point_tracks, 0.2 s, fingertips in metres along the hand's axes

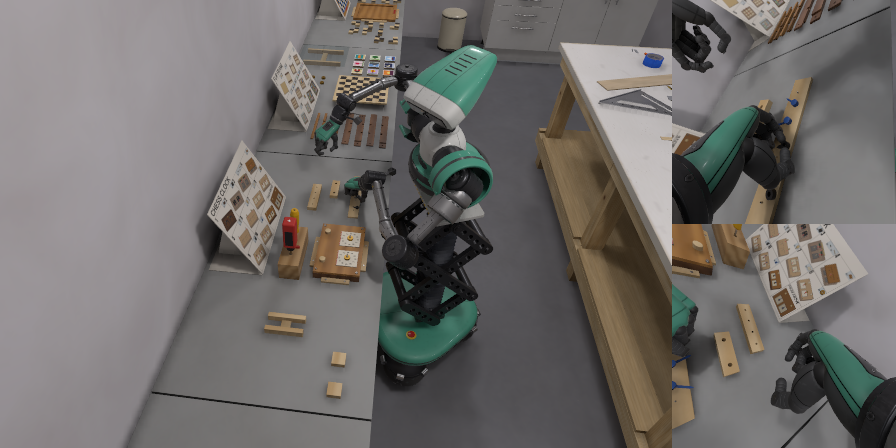R -38 -288 2018, -1 73 69, -81 39 -43, 16, tips 17 25 107, 17 69 108, 6 43 74, -10 41 66, -22 39 60. L 86 -103 1997, -5 70 72, 55 62 -56, 2, tips 18 -34 106, 19 -58 108, 6 -44 69, -10 -41 62, -21 -40 56. Base. Camera 2155, 1 -73 -68
0: (325.8, 127.5, 1.936)
1: (329.4, 151.2, 2.026)
2: (322.1, 154.1, 2.010)
3 thumb: (0.017, 0.025, 0.107)
4 index: (0.017, 0.069, 0.108)
5 middle: (0.006, 0.043, 0.074)
6 ring: (-0.010, 0.041, 0.066)
7 little: (-0.022, 0.039, 0.060)
10: (358.7, 175.0, 1.911)
11: (357.8, 199.2, 1.991)
12: (354.7, 196.1, 2.004)
13 thumb: (0.018, -0.034, 0.106)
14 index: (0.019, -0.058, 0.108)
15 middle: (0.006, -0.044, 0.069)
16 ring: (-0.010, -0.041, 0.062)
17 little: (-0.021, -0.040, 0.056)
base: (0.000, 0.000, 0.000)

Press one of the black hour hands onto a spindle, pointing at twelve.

0: (325.7, 127.5, 1.936)
1: (329.3, 151.2, 2.026)
2: (322.1, 154.1, 2.010)
5 middle: (0.007, 0.044, 0.073)
6 ring: (-0.010, 0.040, 0.065)
7 little: (-0.021, 0.039, 0.060)
10: (358.7, 175.0, 1.912)
11: (357.6, 199.2, 1.992)
12: (354.7, 196.2, 2.003)
14 index: (0.019, -0.056, 0.107)
